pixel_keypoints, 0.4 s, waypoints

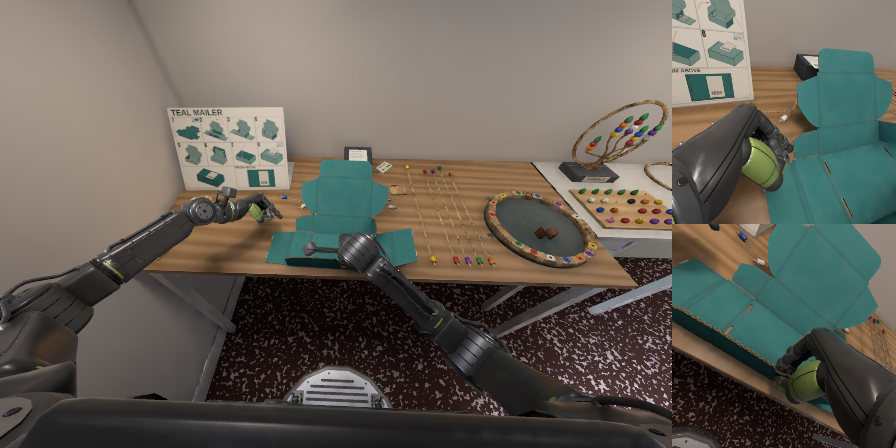R 23 109 658, -6 67 74, 4 -74 67, 0, tips 15 35 123, 22 47 124, 5 47 123, -10 42 56, -22 42 51. L -182 -23 706, 71 47 52, -4 77 -64, 0, tips 21 -44 80, 18 -48 125, 6 -43 74, -10 -41 66, -23 -39 60. Base. Head 2 50. Camera 1417, 0 -64 -77

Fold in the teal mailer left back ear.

R511518509507561507507553507t503531486i497486493m500487492r500501500l500500500 L419453600450483589450477588t500500500i500500500m500500500r500500500l500500500 B499500500
